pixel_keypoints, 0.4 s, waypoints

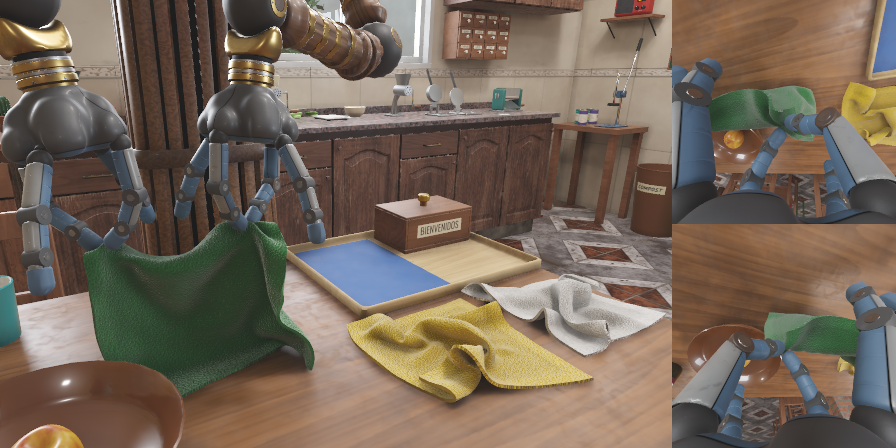R -281 20 563, 18 94 29, 98 -16 -11, 2, tips 0 -12 174, 115 0 177, 0 10 173, -116 0 177. L -128 -5 643, -8 99 15, 46 -10 88, 6, tips 0 15 175, 115 0 177, -3 -11 174, -116 0 177. Base. Camera 389, 0 -95 -30

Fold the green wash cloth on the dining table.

R237404547262544543275541544t500504498i502500499m500493496r500500500 L406385540406509535397511544t500495497i501500499m502508495r501500500 B500500500
